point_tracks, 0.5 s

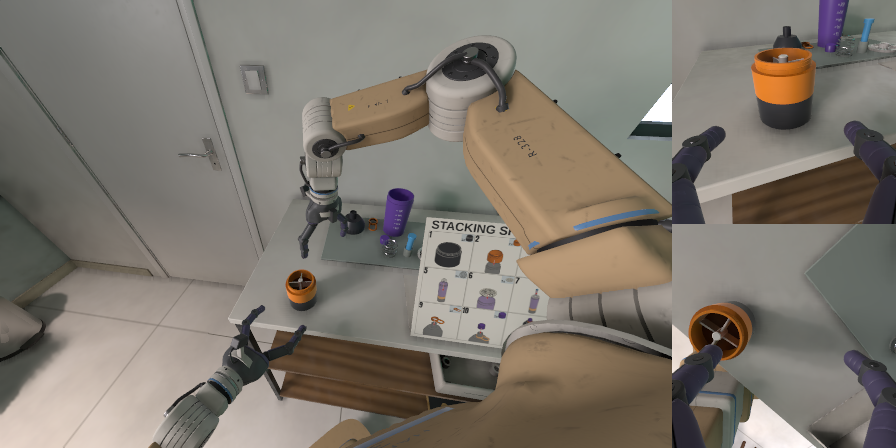R -29 48 589, -2 73 69, 79 -41 46, 107, tips 0 -62 146, 0 61 147. L -137 235 548, 40 -37 84, 91 26 -32, 104, tips 0 61 146, 0 -60 147. Base. Head -33 39. Camera 576, 0 -78 -63
0: (323.3, 205.9, 0.506)
1: (303.3, 252.7, 0.560)
2: (342.6, 231.2, 0.617)
3: (0.000, -0.062, 0.146)
4: (0.000, 0.061, 0.147)
10: (242.0, 362.9, 0.447)
11: (300.7, 329.7, 0.528)
12: (258.7, 309.3, 0.568)
13: (0.000, 0.061, 0.146)
14: (0.000, -0.060, 0.147)
base: (0.000, 0.000, 0.000)
head: (-0.568, 0.679)

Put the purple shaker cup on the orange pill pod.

0: (350.3, 186.0, 0.531)
1: (326.7, 229.2, 0.596)
2: (365.7, 213.1, 0.641)
4: (0.000, 0.062, 0.147)
10: (242.2, 362.7, 0.447)
11: (300.9, 329.7, 0.528)
12: (258.7, 309.2, 0.568)
